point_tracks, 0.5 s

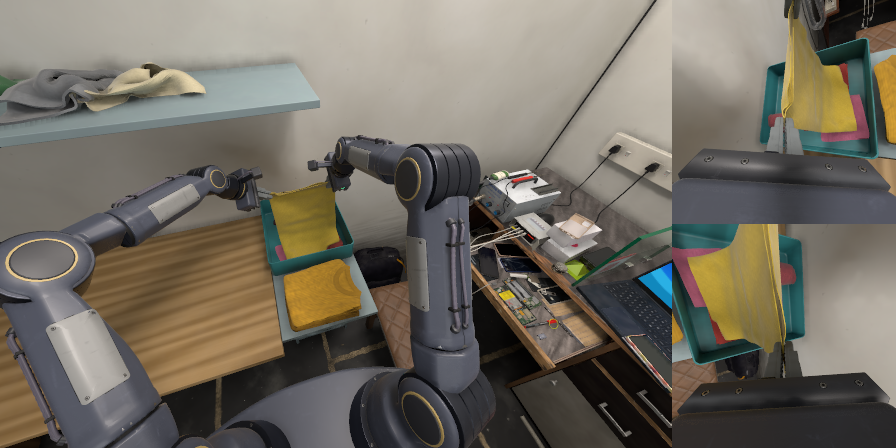R -24 -137 830, -29 22 93, -25 -96 15, 3. L -220 -92 787, 39 4 92, 24 96 -15, 2. Base. Camera 1571, 0 -68 -73
0: (338.7, 167.4, 0.718)
1: (328.8, 185.9, 0.828)
2: (327.1, 179.4, 0.832)
10: (238.2, 187.8, 0.676)
11: (267.1, 197.6, 0.785)
12: (265.7, 191.0, 0.788)
base: (0.000, 0.000, 0.000)

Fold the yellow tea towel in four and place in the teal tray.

0: (338.4, 166.8, 0.722)
1: (328.4, 185.3, 0.832)
2: (326.6, 178.1, 0.836)
10: (238.5, 186.7, 0.680)
11: (267.0, 196.4, 0.789)
12: (265.6, 189.9, 0.792)
